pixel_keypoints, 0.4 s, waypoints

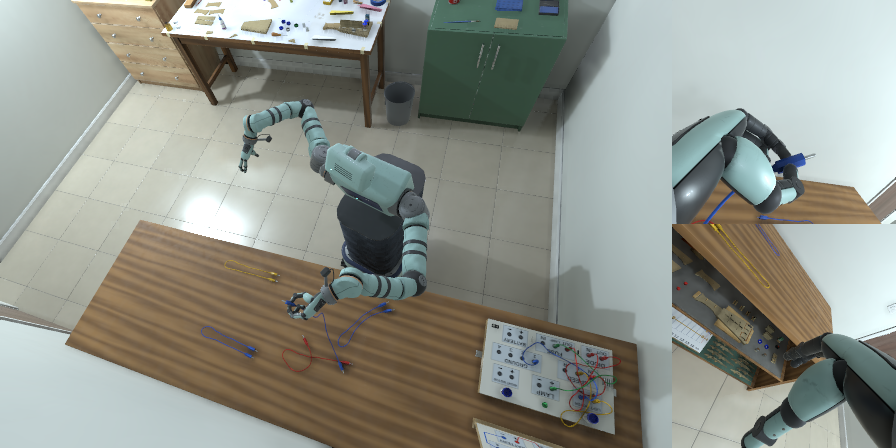R -401 -286 1628, 1 37 93, -55 78 -31, 81, tips 13 -10 103, 18 89 104, 3 90 105. L -144 246 1050, -91 -5 40, 23 -88 42, 2, tips 14 -26 91, 16 -44 93, 5 -38 52. Base. Camera 1446, -13 -45 -88

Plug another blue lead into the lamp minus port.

R408386500421397500408420500 L460611454425594447423600451t504476484i506522480m500500500 B500500501
